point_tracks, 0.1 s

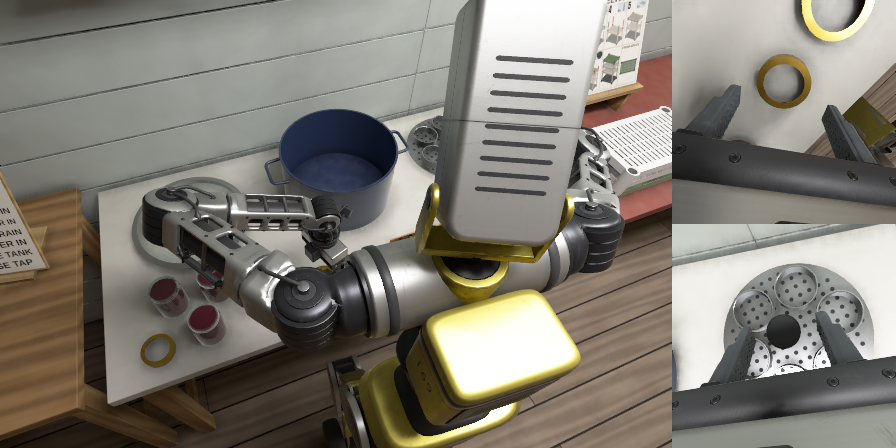R 394 -350 1210, -26 5 96, 91 -33 26, 66. L -28 100 974, -2 58 81, 64 63 -44, 88. Base. Camera 931, 2 -58 -81
0: (488.8, 94.3, 1.094)
1: (452.3, 112.1, 1.199)
2: (475.4, 104.8, 1.221)
10: (323.2, 236.8, 0.876)
11: (337.7, 279.0, 0.950)
12: (310.0, 249.4, 0.997)
base: (0.000, 0.000, 0.000)

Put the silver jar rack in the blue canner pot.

0: (488.1, 95.4, 1.098)
1: (451.8, 113.0, 1.202)
2: (474.8, 105.7, 1.224)
10: (323.2, 236.8, 0.876)
11: (337.8, 279.0, 0.950)
12: (310.0, 249.5, 0.997)
